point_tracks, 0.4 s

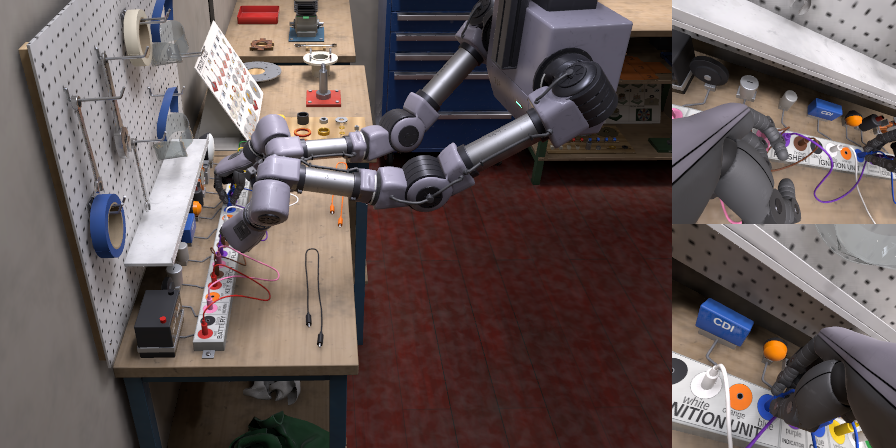R -271 -64 1771, -8 84 54, -98 -17 12, 1, tips 15 38 124, 21 56 126, 5 54 125, -11 41 61, -27 39 55. L -197 4 1554, 13 0 99, 84 -53 -11, 10, tips 15 -29 108, 22 -64 110, 5 -44 74, -11 -40 66, -27 -38 59. Base. Camera 1000, 0 -83 -56
0: (228.7, 155.8, 1.706)
1: (232.7, 198.4, 1.770)
2: (224.8, 197.0, 1.772)
3: (0.015, 0.038, 0.124)
4: (0.021, 0.056, 0.126)
5: (0.005, 0.054, 0.125)
6: (-0.011, 0.041, 0.061)
7: (-0.027, 0.039, 0.055)
10: (231.9, 224.5, 1.435)
11: (252.5, 221.0, 1.552)
12: (241.4, 228.2, 1.556)
13: (0.015, -0.029, 0.108)
14: (0.022, -0.064, 0.110)
15: (0.005, -0.044, 0.074)
16: (-0.011, -0.040, 0.066)
17: (-0.027, -0.038, 0.059)
base: (0.000, 0.000, 0.000)

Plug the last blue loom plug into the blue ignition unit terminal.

0: (232.3, 163.1, 1.716)
1: (237.2, 205.1, 1.780)
2: (229.7, 204.0, 1.783)
3: (0.015, 0.045, 0.122)
4: (0.021, 0.052, 0.125)
5: (0.005, 0.049, 0.124)
10: (233.5, 225.2, 1.436)
11: (254.1, 221.7, 1.553)
12: (242.9, 228.9, 1.557)
14: (0.023, -0.065, 0.110)
15: (0.005, -0.044, 0.073)
16: (-0.012, -0.040, 0.065)
17: (-0.027, -0.038, 0.060)
